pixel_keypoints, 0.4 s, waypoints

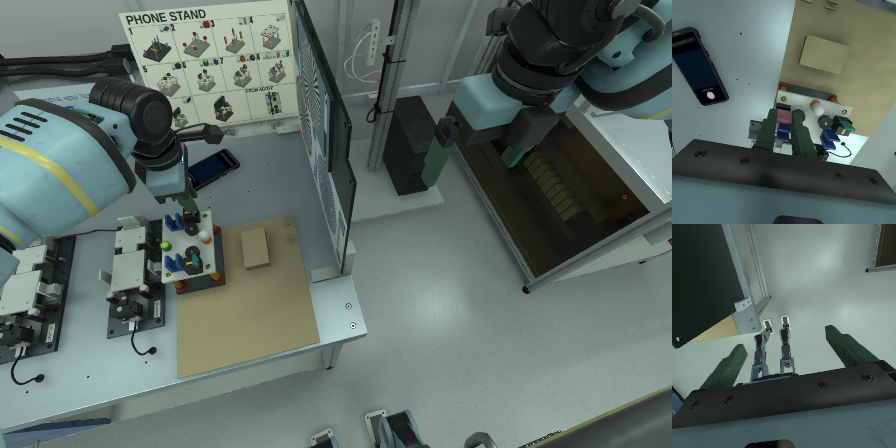R 176 -76 405, -4 50 87, 95 -24 18, 110. L -277 -46 593, -4 50 87, 25 84 -47, 20. Base. Camera 655, 4 -50 -87

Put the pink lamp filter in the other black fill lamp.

R685289502 L323399498351474501350453496 B500500500
